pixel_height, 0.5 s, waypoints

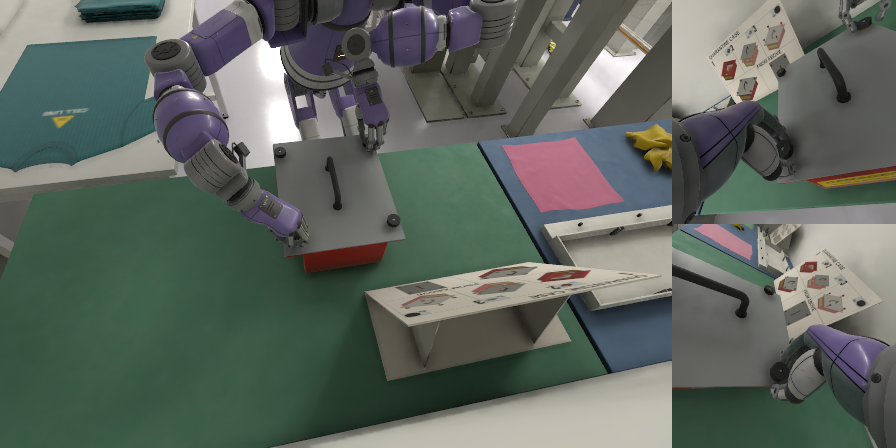R -91 608 355, 0 100 0, 95 0 -31, 31, tips 16 25 124, 24 72 126, 6 71 126, -10 40 66. L 95 609 652, 0 100 0, -45 0 89, 32, tips 13 -25 124, 23 -72 126, 6 -71 125, -10 -40 66. Base. Camera 731, 2 84 54, 100 -2 0

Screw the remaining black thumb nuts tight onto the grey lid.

R294231121500501500499t499499500i499497499m499500500r500500500 L371142121501501500498t502501500i502504499m500502500r500500500 B500499499
